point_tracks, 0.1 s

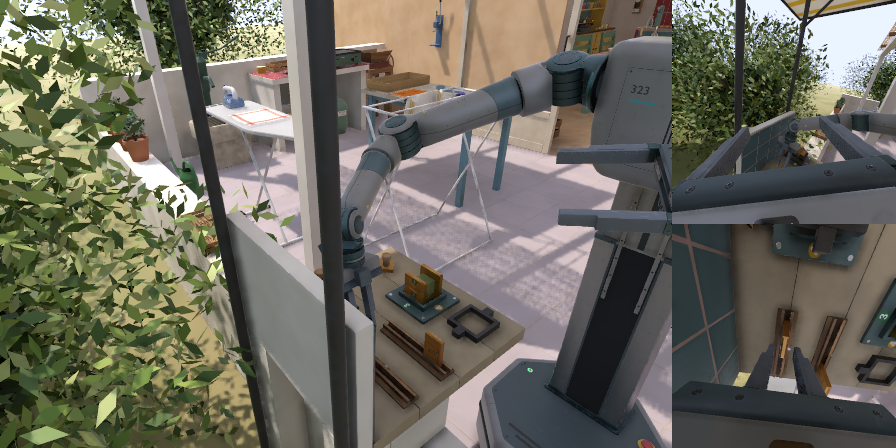R 68 244 983, 19 94 29, 80 -32 50, 34. L 344 -59 614, -91 -5 41, 32 -71 63, 128. Camera 1583, -4 -87 -49
0: (354.3, 280.0, 0.949)
1: (354.5, 330.2, 0.970)
2: (371.8, 320.3, 0.997)
10: (665.2, 184.5, 0.566)
11: (564.0, 153.6, 0.661)
12: (567.3, 218.6, 0.568)

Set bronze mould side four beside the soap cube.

0: (354.5, 286.5, 0.958)
1: (354.6, 336.1, 0.979)
2: (371.8, 326.1, 1.006)
10: (665.2, 184.4, 0.566)
11: (564.0, 153.5, 0.661)
12: (567.3, 218.4, 0.568)
